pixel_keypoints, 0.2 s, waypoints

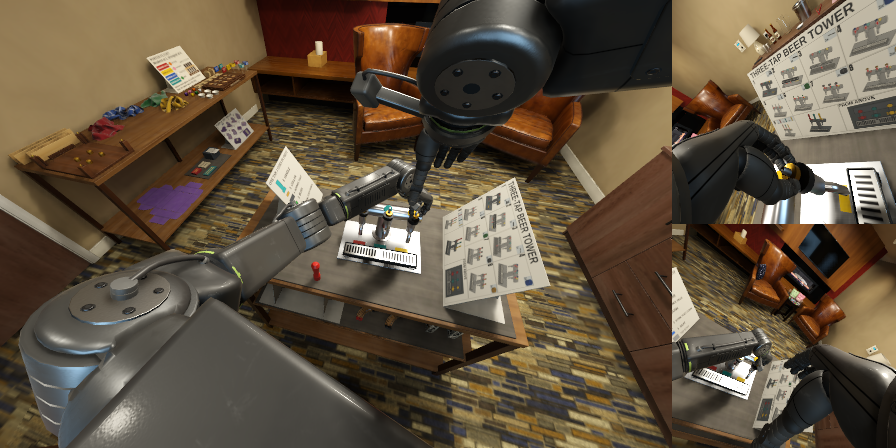R 126 -67 322, 0 64 77, 49 -67 56, 81, tips 13 -10 103, 18 89 104, 3 90 105, -11 90 102, -24 88 86. L 262 -32 729, 0 64 77, -93 29 -24, 16, tips 12 -23 105, 20 -51 105, 5 -52 105, -9 -36 47, -18 -35 43. Base. Camera 775, 0 -64 -77

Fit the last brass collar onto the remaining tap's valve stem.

R621289500576460500595402500 L590443509575487510580485505t501490498i499505498m500504498r500500500l500500500 B500500500
